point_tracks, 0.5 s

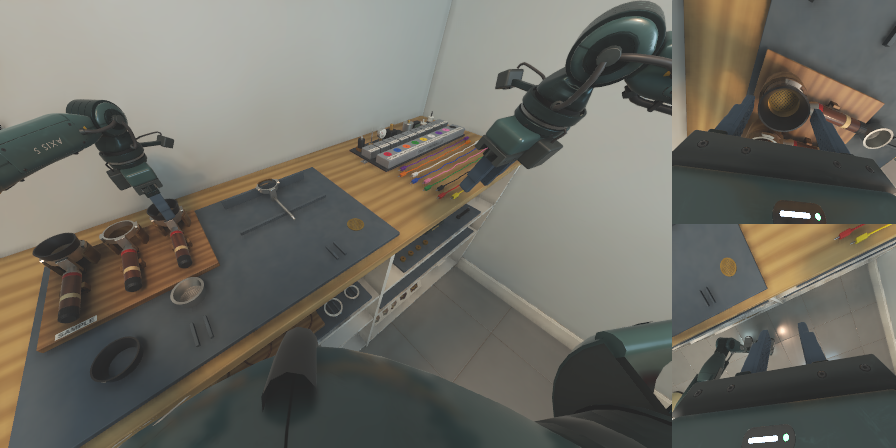R 259 -79 409, -12 50 86, 90 -30 31, 39. L -433 -44 556, 1 71 70, 73 47 -49, 79. Base. Camera 456, 0 -72 -70
0: (535.2, 121.3, 0.307)
1: (465.2, 183.8, 0.400)
2: (488.0, 176.0, 0.418)
10: (129.3, 161.4, 0.472)
11: (168.0, 214.3, 0.532)
12: (154.1, 196.9, 0.580)
base: (0.000, 0.000, 0.000)

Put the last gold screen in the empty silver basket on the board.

0: (498.9, 129.8, 0.334)
1: (438.3, 190.1, 0.422)
2: (469.2, 179.4, 0.448)
10: (117.8, 151.4, 0.445)
11: (158.3, 203.7, 0.517)
12: (149.1, 193.4, 0.545)
